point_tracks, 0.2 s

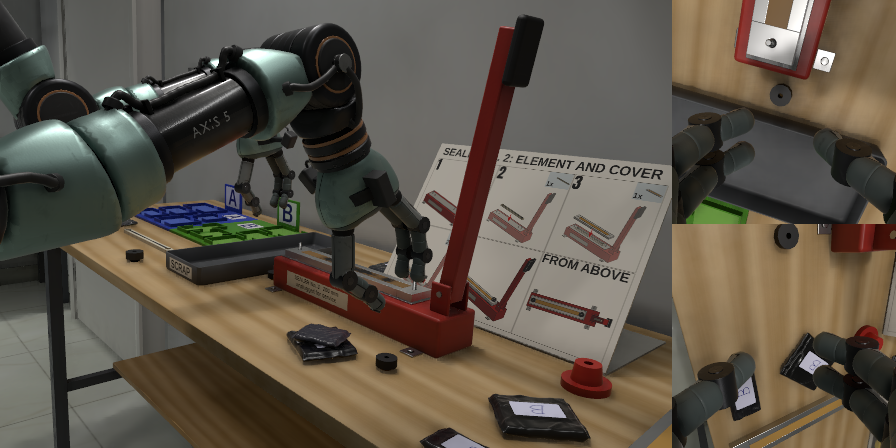R 58 60 613, 35 83 43, 69 -54 48, 36, tips 0 -27 146, 12 26 147, -12 26 147. L -123 -37 1058, 10 95 29, -63 29 -72, 36, tips 0 27 145, 12 -26 146, -12 -26 146. Base. Camera 324, 4 -98 -19
0: (351.6, 181.6, 0.561)
1: (373.1, 296.9, 0.599)
2: (407.6, 265.3, 0.626)
3: (0.000, -0.027, 0.146)
4: (0.012, 0.026, 0.147)
5: (-0.012, 0.026, 0.147)
10: (257.4, 136.0, 1.023)
11: (255.4, 206.6, 1.038)
12: (277.6, 198.4, 1.078)
13: (0.000, 0.027, 0.145)
14: (0.012, -0.026, 0.146)
15: (-0.012, -0.026, 0.146)
base: (0.000, 0.000, 0.000)

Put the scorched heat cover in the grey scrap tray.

0: (351.9, 181.9, 0.561)
1: (373.1, 297.4, 0.599)
2: (408.0, 265.5, 0.626)
10: (257.7, 136.1, 1.023)
11: (255.5, 206.8, 1.038)
12: (278.0, 198.5, 1.079)
13: (0.000, 0.028, 0.145)
14: (0.012, -0.027, 0.146)
15: (-0.012, -0.027, 0.146)
base: (0.002, 0.004, -0.053)
